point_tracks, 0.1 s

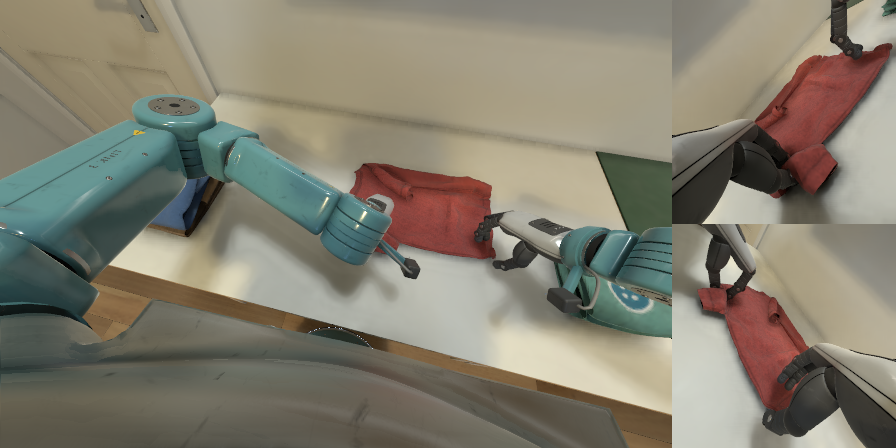R 305 51 441, 0 47 88, -24 -86 46, 42, tips 15 19 124, 21 76 126, 4 75 125. L 80 17 485, 0 46 89, -41 81 -42, 0, tips 15 -38 125, 21 -52 126, 7 -51 125. Base. Head 12 62. Camera 452, 0 -47 -88
0: (538.2, 219.4, 0.335)
1: (498.6, 263.6, 0.427)
2: (481.3, 235.1, 0.455)
3: (0.015, 0.019, 0.124)
4: (0.021, 0.076, 0.126)
5: (0.004, 0.075, 0.125)
10: (382.1, 199.9, 0.379)
11: (370.3, 234.5, 0.481)
12: (373.4, 226.9, 0.489)
13: (0.015, -0.038, 0.125)
14: (0.021, -0.052, 0.126)
15: (0.007, -0.051, 0.125)
base: (0.000, 0.000, 0.000)
head: (0.210, 1.082)

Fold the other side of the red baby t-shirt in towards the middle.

0: (537.7, 220.0, 0.335)
1: (498.2, 264.1, 0.427)
2: (480.9, 235.6, 0.455)
4: (0.021, 0.076, 0.125)
5: (0.005, 0.075, 0.125)
10: (381.7, 200.6, 0.380)
11: (369.9, 235.0, 0.482)
12: (373.0, 227.4, 0.491)
13: (0.020, -0.075, 0.107)
14: (0.019, -0.030, 0.114)
15: (0.005, -0.038, 0.119)
